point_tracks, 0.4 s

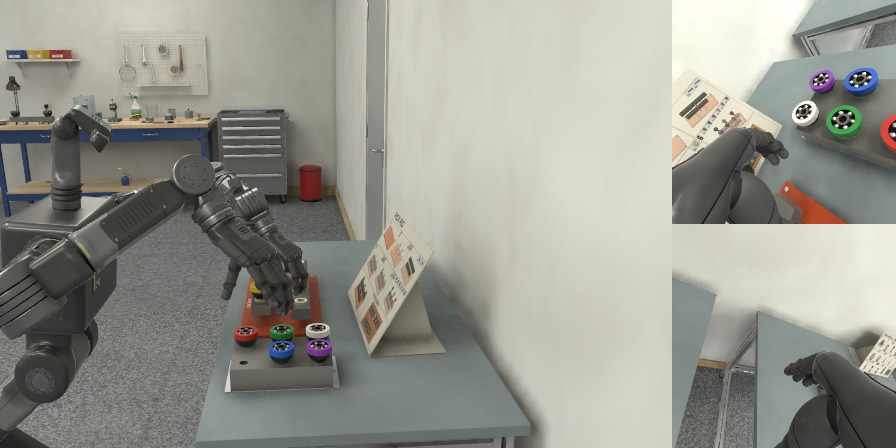R -132 124 1019, 0 96 27, 92 10 -39, 96, tips 15 -12 123, 21 106 124, 4 106 125, -13 107 122, -28 104 102. L -134 157 1547, -1 97 26, -87 -14 48, 74, tips 15 -2 124, 24 -91 125, 7 -91 126, -10 -41 66, -21 -39 60. Base. Camera 706, -1 -97 -26
0: (252.8, 228.4, 0.988)
1: (226.0, 292.6, 1.042)
2: (286.4, 303.2, 0.997)
3: (0.015, -0.012, 0.123)
4: (0.021, 0.106, 0.124)
5: (0.004, 0.106, 0.125)
6: (-0.013, 0.107, 0.122)
7: (-0.028, 0.104, 0.102)
10: (281.3, 239.6, 1.515)
11: (266.9, 281.7, 1.570)
12: (297.7, 288.6, 1.524)
13: (0.015, -0.002, 0.124)
14: (0.024, -0.091, 0.125)
15: (0.007, -0.091, 0.126)
16: (-0.010, -0.041, 0.066)
17: (-0.021, -0.039, 0.060)
base: (0.000, 0.000, 0.000)

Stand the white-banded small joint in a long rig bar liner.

0: (252.3, 228.1, 0.987)
1: (225.5, 292.3, 1.042)
2: (285.9, 302.9, 0.997)
10: (303.6, 253.7, 1.439)
11: (288.1, 297.5, 1.493)
12: (321.1, 305.2, 1.447)
